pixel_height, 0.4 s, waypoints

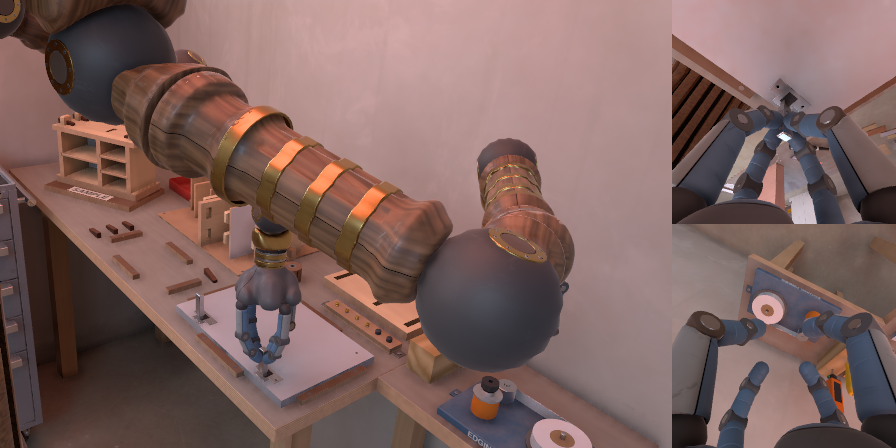R 344 530 842, 30 95 9, -33 1 94, 65, tips 0 -43 179, 43 0 179, 0 43 179, -43 0 179. L -66 748 1020, 0 98 -20, 77 12 63, 5, tips 0 13 177, 14 -1 178, 0 -12 178, -15 0 178. Base. Camera 822, 4 41 91, 99 -10 0

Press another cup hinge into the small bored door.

R518327292500500500501t500500500i500500500m500500500r500500500 L262356062500500501534t500537507i546501506m500468504r452500506 B500500500
